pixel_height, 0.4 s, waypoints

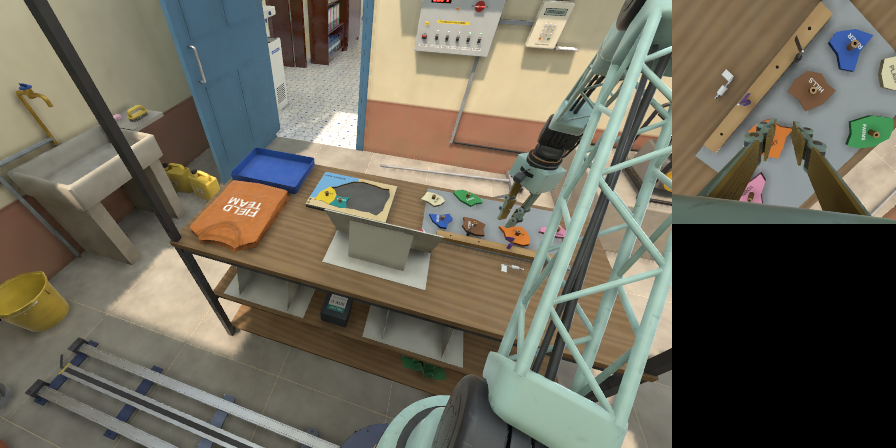R 632 737 759, -1 100 0, -27 0 96, 32. Base. Camera 826, 0 71 70, 100 0 0

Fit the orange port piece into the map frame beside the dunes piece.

R522224070500500498501 B500500500
